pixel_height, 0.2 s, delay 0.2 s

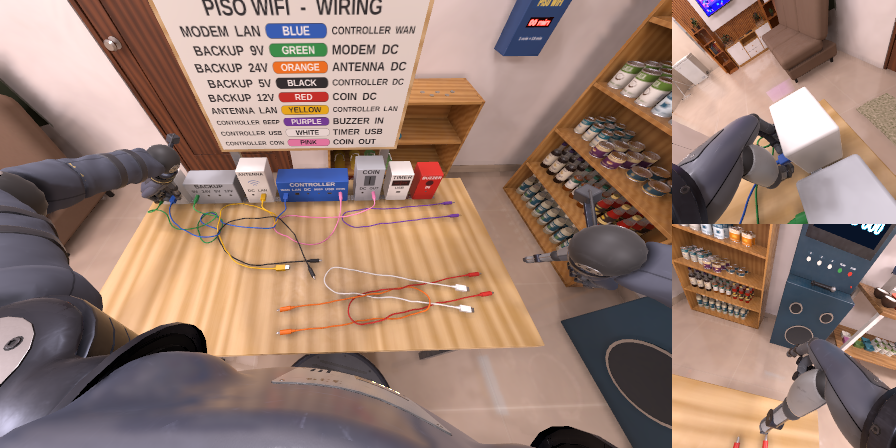R 500 461 223, 4 94 34, 99 0 -13, 72, tips 15 -12 123, 15 106 124, 6 43 74, -10 40 66, -21 39 60. L -555 565 521, -1 98 17, 100 0 4, 19, tips 11 -31 124, 22 -65 125, 6 -66 125, -10 -43 56, -22 -42 51. Base. Head 13 54. Camera 623, 0 81 58, 100 0 0

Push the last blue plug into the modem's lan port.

R556262162500500500499t500500500i500500500m500500500r500500500l500500500 L172190105504507500502t501504500i500500500m500501500r500502502l500501502 B500500500
